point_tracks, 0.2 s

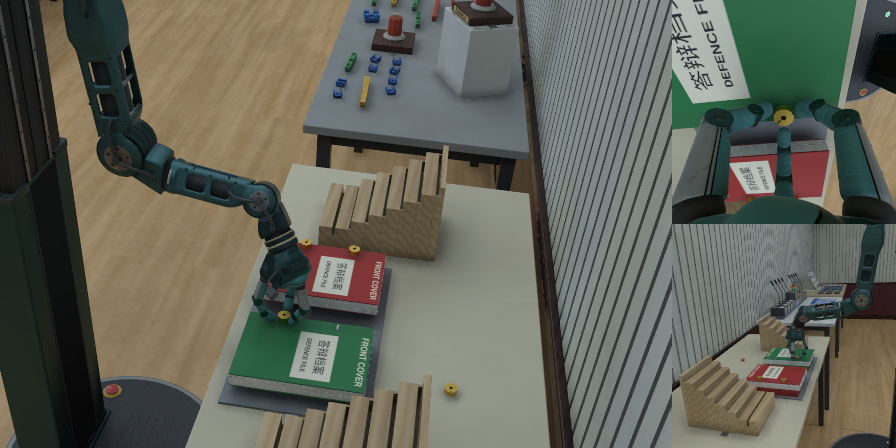R -102 174 1634, -7 82 57, -72 -44 54, 33, tips 0 -24 152, 22 13 153, -21 12 152. Base. Camera 1900, 6 -82 -57
0: (285.1, 263.4, 1.566)
1: (292.5, 318.3, 1.620)
2: (274.1, 305.1, 1.649)
3: (0.000, -0.024, 0.152)
4: (0.022, 0.013, 0.153)
5: (-0.021, 0.012, 0.152)
base: (0.000, 0.000, 0.000)

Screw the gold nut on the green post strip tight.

0: (285.2, 264.0, 1.566)
1: (295.1, 316.9, 1.626)
2: (271.4, 307.9, 1.643)
4: (0.022, 0.012, 0.153)
